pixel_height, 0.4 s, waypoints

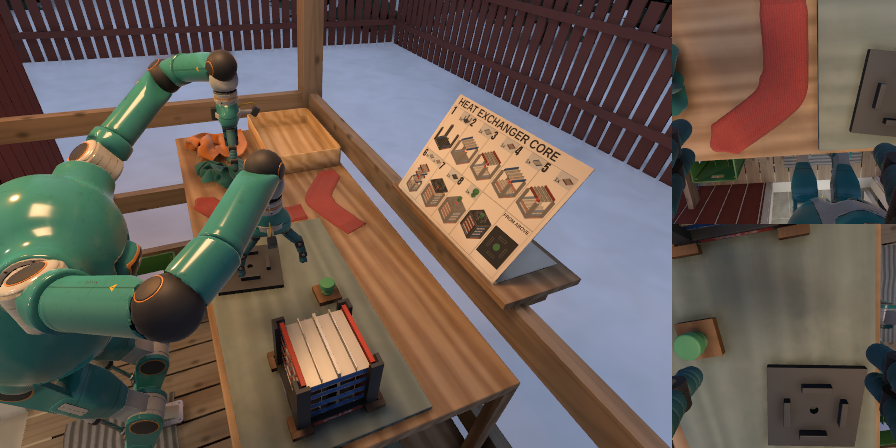R -114 601 628, 1 100 0, -96 1 -28, 119, tips 0 -69 146, 12 67 147, -12 68 147. L -263 526 980, 0 100 0, 26 0 -96, 126, tips 0 75 145, 12 -74 147, -12 -74 147. Camera 770, 3 61 79, 100 -4 0

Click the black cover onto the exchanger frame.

R251255088501506500501t500499500i500500500 L232152244
